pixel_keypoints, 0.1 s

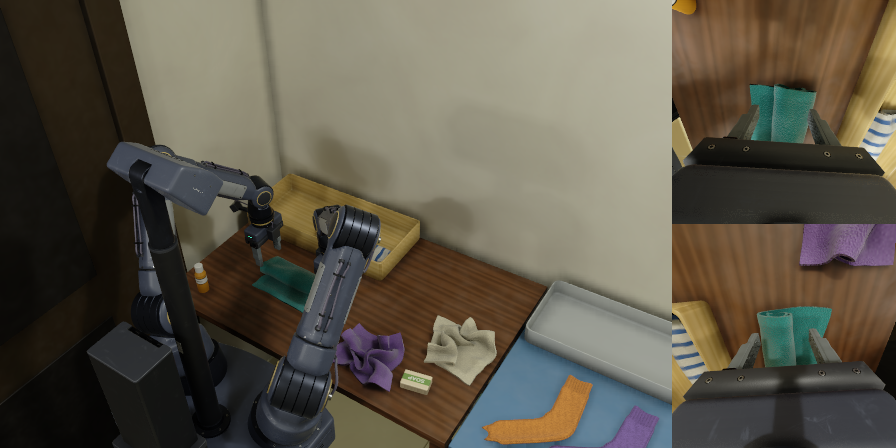R -1 160 1863, 7 76 64, -57 56 -60, 70. L -192 84 1974, 7 76 65, 57 -56 60, 70. Base. Camera 1376, -5 -78 -63

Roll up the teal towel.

R500532505509572502490599499 L430490505443529502423553499 B500500500
